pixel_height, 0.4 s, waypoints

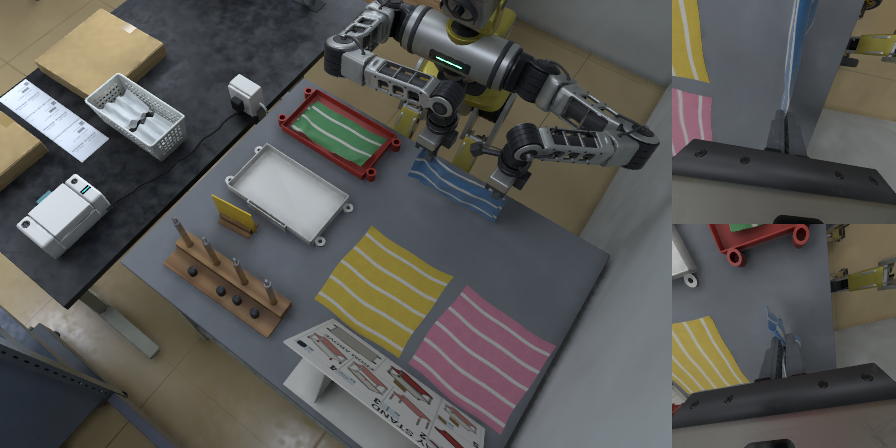R 231 1081 739, -1 100 -1, 62 1 78, 7. L 380 1080 628, 0 100 0, 62 -1 78, 2. Base. Camera 1236, -1 89 45, 100 1 0

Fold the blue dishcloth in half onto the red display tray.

R421143162500500500499 L486181162500500500498 B500500500
